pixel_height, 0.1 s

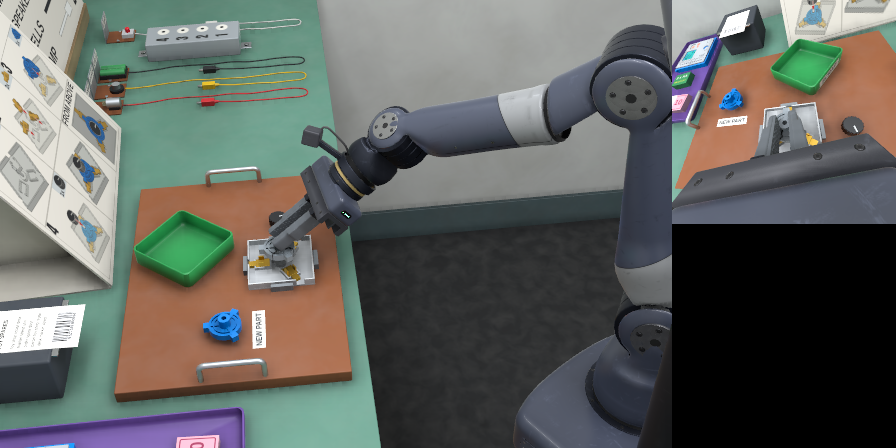R -119 857 981, -78 60 -20, -25 0 97, 15. Base. Camera 934, -3 65 76, 100 5 0

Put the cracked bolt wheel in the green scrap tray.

R273226093500500500493 B500500500
